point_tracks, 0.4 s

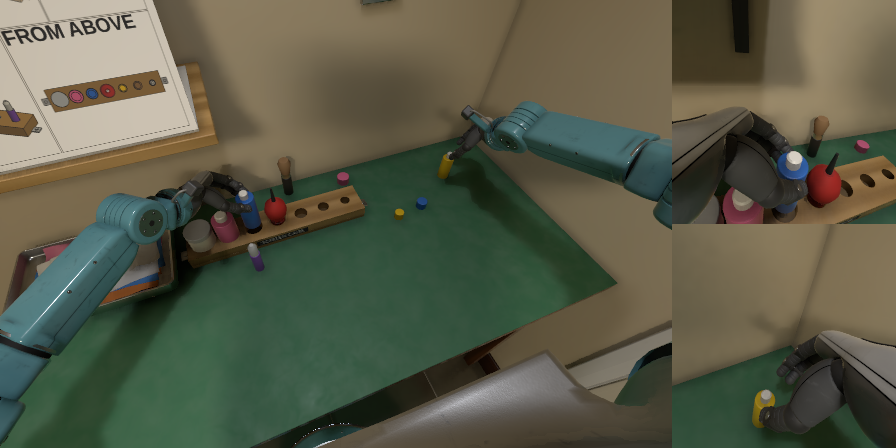R 303 -186 777, -39 33 86, 57 -65 50, 43, tips 15 18 124, 21 76 125, 4 76 125. L -193 -52 651, 68 21 70, 38 72 -59, 31, tips 15 -21 124, 22 -67 125, 4 -68 125. Base. Head -20 53. Camera 1365, 0 -61 -80
0: (498.1, 118.1, 0.674)
1: (452.7, 154.9, 0.762)
2: (462.3, 141.2, 0.793)
3: (0.015, 0.018, 0.124)
4: (0.021, 0.076, 0.125)
5: (0.004, 0.076, 0.125)
10: (182.4, 180.4, 0.568)
11: (244.3, 206.6, 0.636)
12: (239.2, 190.0, 0.667)
13: (0.015, -0.021, 0.124)
14: (0.022, -0.067, 0.125)
15: (0.004, -0.068, 0.125)
base: (0.000, 0.000, 0.000)
head: (-0.351, 0.920)

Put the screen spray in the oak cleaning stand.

0: (498.2, 118.0, 0.674)
1: (452.8, 154.8, 0.761)
2: (462.3, 141.1, 0.793)
10: (183.3, 183.5, 0.567)
11: (244.4, 206.9, 0.640)
12: (240.7, 194.9, 0.662)
13: (0.018, -0.041, 0.119)
14: (0.021, -0.052, 0.121)
15: (0.004, -0.064, 0.123)
